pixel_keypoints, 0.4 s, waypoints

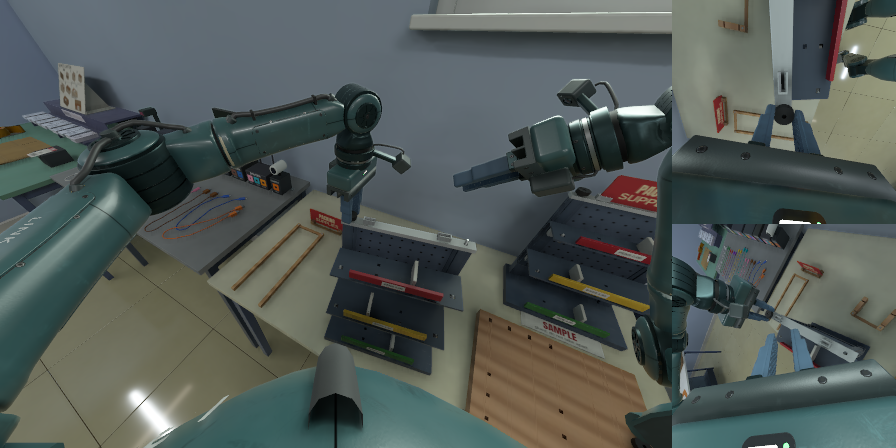R 209 -68 360, -61 17 77, 79 14 59, 20. L 32 -24 490, 0 74 68, -54 57 -62, 26. Base. Head 0 42. Camera 640, 0 -74 -67

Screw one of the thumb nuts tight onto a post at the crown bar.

R735388499 L517407497505483526523482472 B500500500
